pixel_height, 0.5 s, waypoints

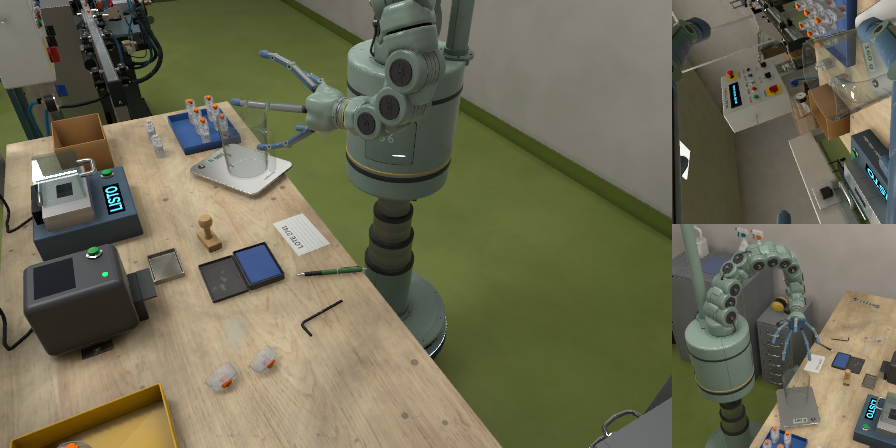R -136 443 993, -75 17 64, -58 30 -75, 182, tips 0 -101 191, 96 -31 191, 59 81 191, -59 81 192, -95 -31 191. Camera 677, 0 62 79, 100 0 0

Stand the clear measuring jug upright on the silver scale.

done
